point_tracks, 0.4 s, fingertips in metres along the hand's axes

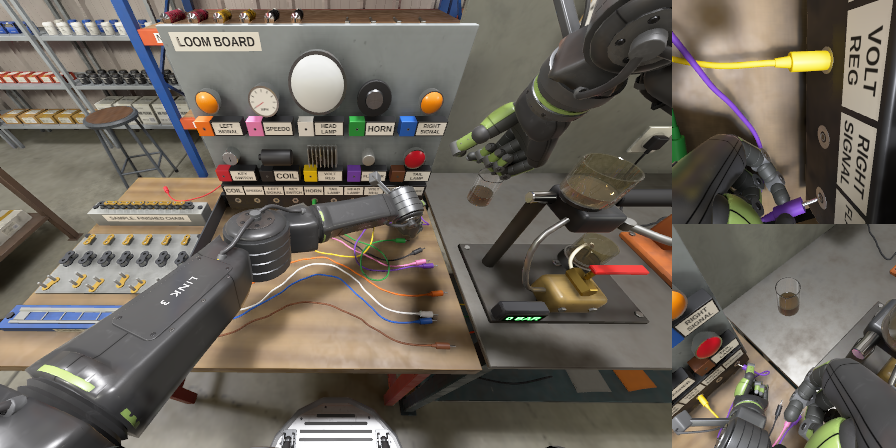R 194 -101 383, -56 33 76, 80 0 60, 11, tips 18 28 106, 17 65 107, 6 44 74, -10 40 66, -21 39 60. L 235 -39 701, 72 -30 62, 33 -64 -69, 1, tips 17 -35 107, 20 -56 109, 7 -45 63, -10 -43 56, -22 -42 51. Base. Head 0 47. Camera 530, 0 -68 -73
0: (554.2, 105.0, 0.292)
1: (453.9, 156.9, 0.374)
2: (463.9, 160.1, 0.393)
3 thumb: (0.018, 0.028, 0.106)
4 index: (0.017, 0.065, 0.107)
5 middle: (0.006, 0.044, 0.074)
6 ring: (-0.010, 0.040, 0.066)
7 little: (-0.021, 0.039, 0.060)
10: (393.0, 221.6, 0.627)
11: (419.4, 206.8, 0.694)
12: (415.2, 211.8, 0.708)
13 thumb: (0.017, -0.035, 0.107)
14 index: (0.020, -0.056, 0.109)
15 middle: (0.007, -0.045, 0.063)
16 ring: (-0.010, -0.043, 0.056)
17 little: (-0.022, -0.042, 0.051)
base: (0.000, 0.000, 0.000)
head: (0.000, 0.822)

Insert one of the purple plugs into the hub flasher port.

0: (553.9, 105.0, 0.292)
1: (453.6, 156.9, 0.374)
2: (463.7, 160.0, 0.393)
10: (391.4, 219.7, 0.628)
11: (417.7, 205.2, 0.696)
12: (413.8, 210.0, 0.710)
13 thumb: (0.018, -0.042, 0.103)
14 index: (0.021, -0.048, 0.104)
16 ring: (-0.010, -0.043, 0.055)
17 little: (-0.021, -0.041, 0.051)
head: (0.002, 0.821)
